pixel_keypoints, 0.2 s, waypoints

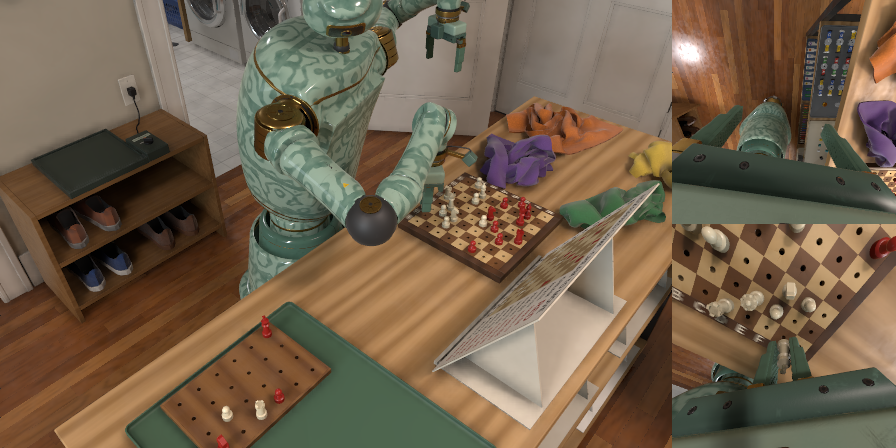R 207 -48 1293, 2 77 64, 3 64 -77, 16. L 314 -477 1630, 3 77 64, 56 51 -65, 110. Base. Camera 1630, -3 -77 -64

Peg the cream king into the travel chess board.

R591410508587471502588478512 L609194500
